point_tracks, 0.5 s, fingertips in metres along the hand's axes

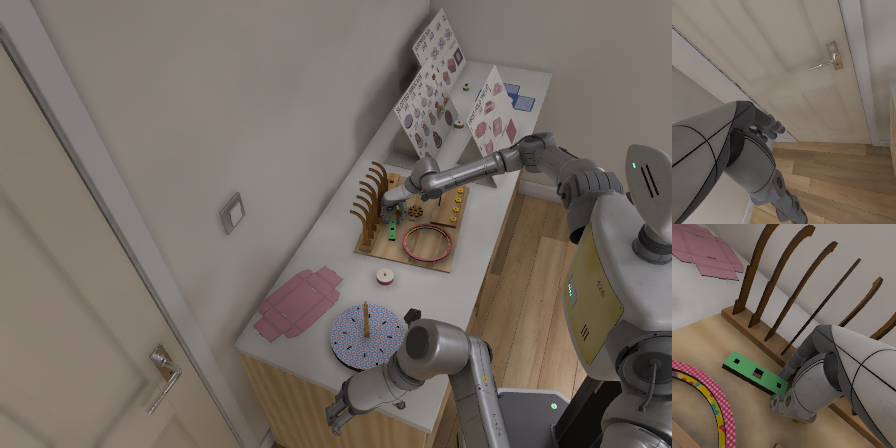R 203 -12 1761, 5 76 65, -99 -4 13, 10, tips 15 31 134, 16 70 136, 7 47 79, -11 43 71. L 58 338 909, 7 68 73, 97 -21 10, 104, tips 9 10 133, 25 -112 135, 6 -113 135, -11 -113 131. Base. Camera 1310, -7 -68 -73
0: (392.7, 192.7, 1.683)
1: (396.3, 219.8, 1.759)
2: (387.7, 219.4, 1.763)
3 thumb: (0.015, 0.031, 0.134)
4 index: (0.016, 0.070, 0.136)
5 middle: (0.007, 0.047, 0.079)
6 ring: (-0.011, 0.043, 0.071)
10: (364.4, 377.2, 0.822)
11: (398.7, 398.9, 0.915)
12: (333.6, 415.2, 0.903)
13 thumb: (0.009, 0.010, 0.133)
14 index: (0.025, -0.112, 0.135)
15 middle: (0.006, -0.113, 0.135)
16 ring: (-0.011, -0.113, 0.131)
base: (0.000, 0.000, 0.000)

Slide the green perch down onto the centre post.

0: (392.5, 192.7, 1.683)
1: (394.7, 219.7, 1.760)
2: (389.1, 219.5, 1.762)
3 thumb: (0.017, 0.048, 0.129)
4 index: (0.019, 0.053, 0.130)
5 middle: (0.007, 0.047, 0.076)
6 ring: (-0.011, 0.043, 0.068)
10: (364.1, 377.2, 0.822)
11: (398.5, 398.8, 0.915)
12: (333.4, 415.1, 0.904)
